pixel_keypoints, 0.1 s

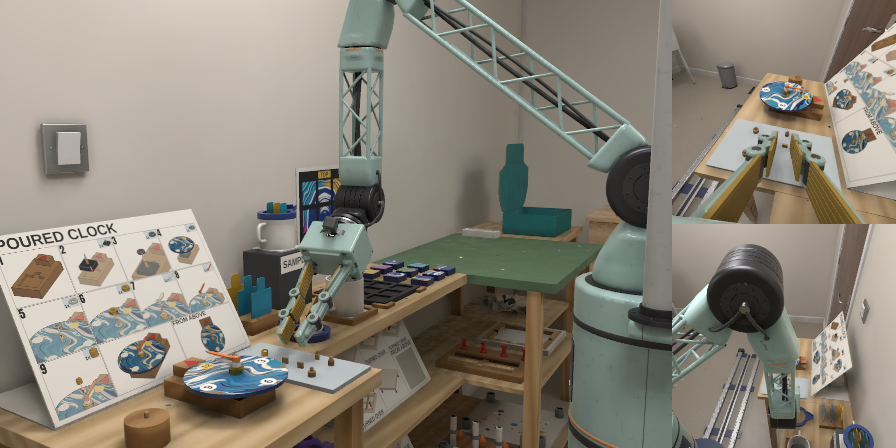R -73 192 1142, -37 70 -61, -88 -6 46, 25. Camera 1212, -1 -99 -14

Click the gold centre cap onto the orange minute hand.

R484582500470659500449654500
